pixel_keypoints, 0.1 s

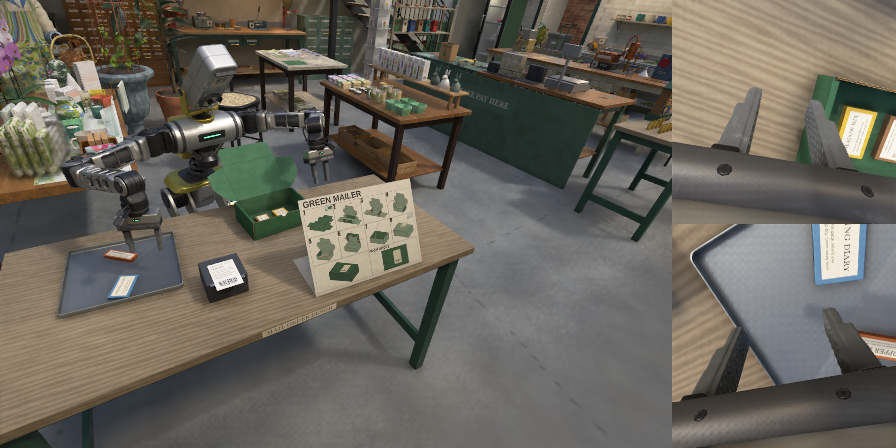R -572 70 1063, -5 87 50, -97 8 -22, 67. L -58 -177 1396, 12 93 34, -80 29 -52, 40. Base. Camera 806, 7 -82 -56

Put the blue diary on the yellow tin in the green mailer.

R286501481311552481279555483 L480387500 B500500500
